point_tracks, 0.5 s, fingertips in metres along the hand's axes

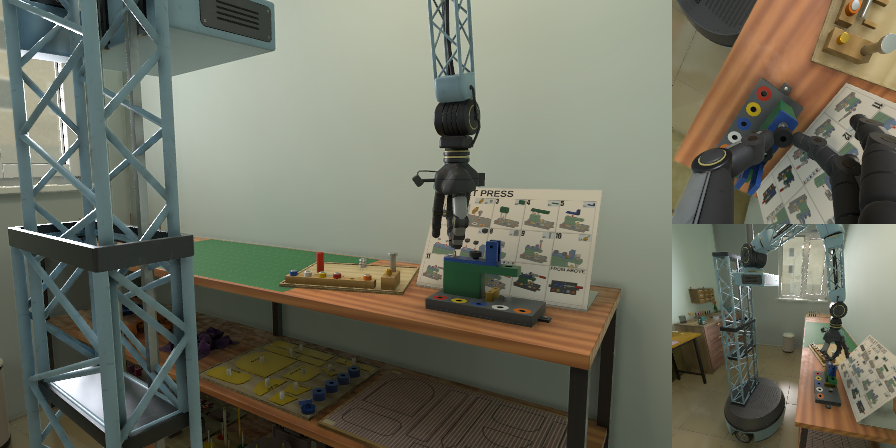R 284 31 1114, 2 99 16, 5 -16 99, 22, tips 0 -25 175, 30 94 176, 0 20 178, -30 97 176. Base. Camera 332, -1 -99 -12
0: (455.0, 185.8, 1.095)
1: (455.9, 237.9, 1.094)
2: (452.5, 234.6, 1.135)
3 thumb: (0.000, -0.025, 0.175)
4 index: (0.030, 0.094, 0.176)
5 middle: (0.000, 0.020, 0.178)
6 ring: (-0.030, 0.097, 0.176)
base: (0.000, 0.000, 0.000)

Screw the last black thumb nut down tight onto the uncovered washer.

0: (455.1, 186.5, 1.096)
1: (455.4, 237.9, 1.101)
2: (453.2, 235.8, 1.128)
3 thumb: (0.000, -0.014, 0.172)
4 index: (0.030, 0.095, 0.176)
5 middle: (0.000, 0.004, 0.171)
6 ring: (-0.030, 0.096, 0.176)
